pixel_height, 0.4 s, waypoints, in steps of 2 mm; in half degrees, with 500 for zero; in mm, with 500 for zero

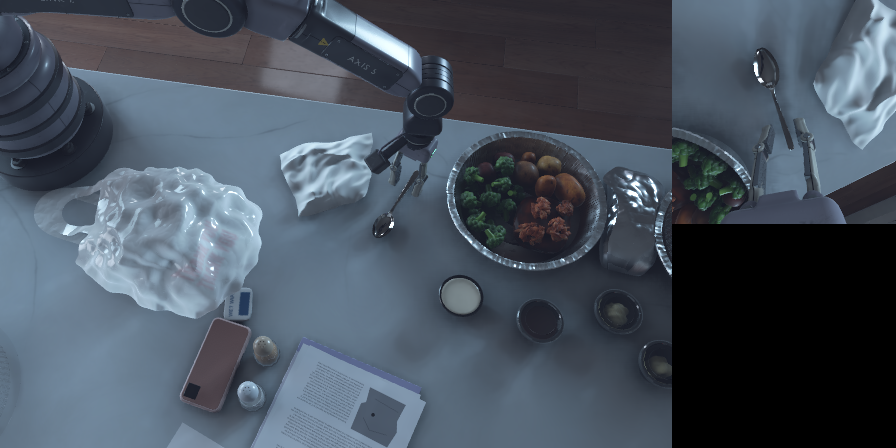R 82 827 471, -8 99 -11, -85 -1 52, 26. Camera 1780, -3 90 43, 100 3 0

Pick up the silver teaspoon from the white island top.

R405185470500499500500
